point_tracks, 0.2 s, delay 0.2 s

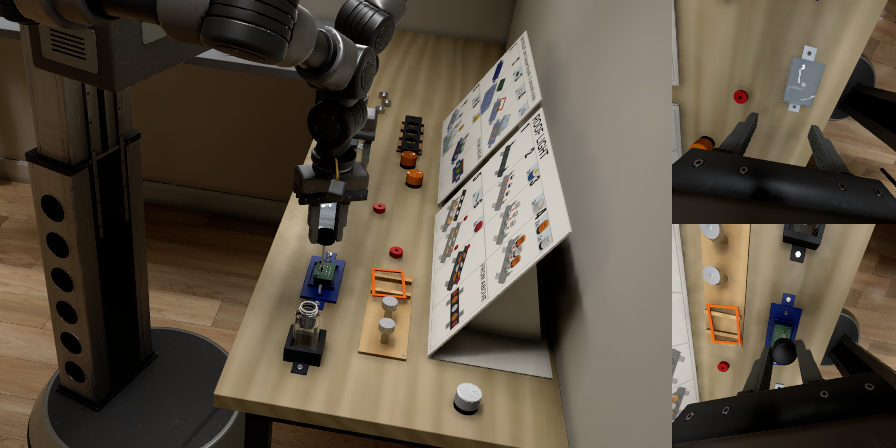R -17 16 1205, -9 84 54, -95 8 -29, 32. L 13 -113 1436, -9 84 54, -99 -12 3, 70. Base. Camera 773, 9 -84 -54
0: (331.4, 168.8, 1.141)
1: (339.7, 231.4, 1.213)
2: (309.6, 234.0, 1.198)
10: (347.4, 109.1, 1.371)
11: (318.6, 162.7, 1.437)
12: (364.3, 168.2, 1.434)
base: (0.000, 0.000, 0.000)

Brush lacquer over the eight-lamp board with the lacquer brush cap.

0: (331.1, 173.1, 1.144)
1: (337.1, 235.5, 1.215)
2: (311.8, 237.7, 1.203)
10: (347.3, 109.2, 1.370)
11: (318.6, 162.8, 1.436)
12: (364.3, 168.3, 1.434)
